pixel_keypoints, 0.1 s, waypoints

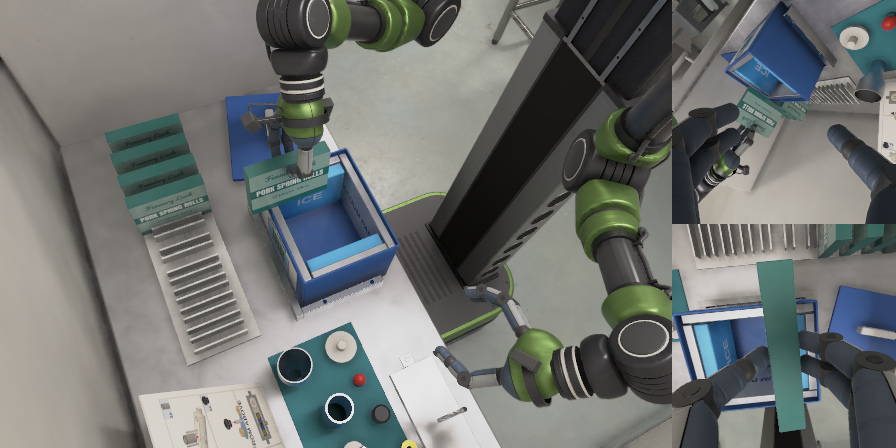R -77 -102 838, -24 45 86, -41 -85 33, 19, tips 0 -18 144, 12 18 146, -12 18 146. L 174 142 732, -62 -30 72, -50 86 -7, 74, tips 0 46 146, 12 -45 147, -12 -45 147. Base. Camera 1823, 9 -45 -89

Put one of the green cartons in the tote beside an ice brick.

R508377479491449487485428481t500513495i500490496m500491497 L699713500t500500500i500500500m500500500 B501500500
